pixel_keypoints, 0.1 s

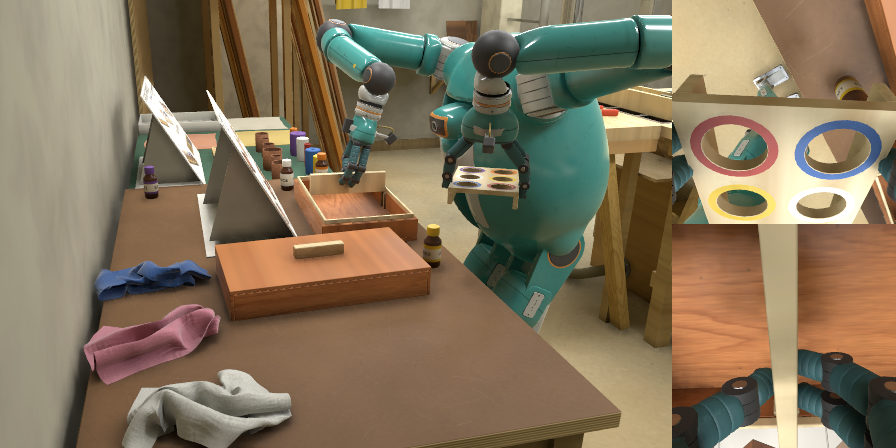R 24 -105 1491, -30 92 26, 24 34 -91, 6, tips 0 -12 145, 12 12 146, -12 11 146. L 259 -71 1127, 7 80 59, -96 -10 25, 111, tips 0 65 146, 12 -63 147, -12 -63 147. Base. Camera 502, 0 -94 -34

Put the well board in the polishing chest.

R526359501508432499511436503t500521489i500481491m500482492 L652346500613433498682442502t500473502i500521502m500521502 B500500500
